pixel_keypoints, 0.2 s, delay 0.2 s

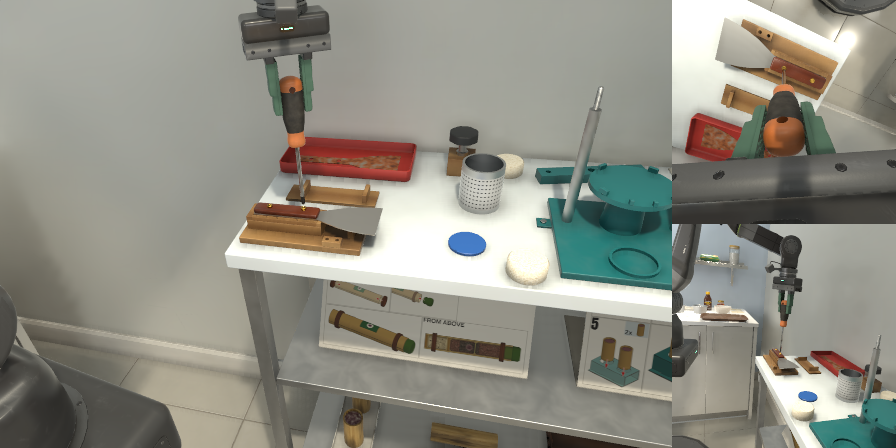R -61 -170 708, 5 82 58, -97 18 -17, 31. Base. Camera 492, -5 -82 -58

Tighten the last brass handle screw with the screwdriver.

R444186498460312514448329483 B500500500
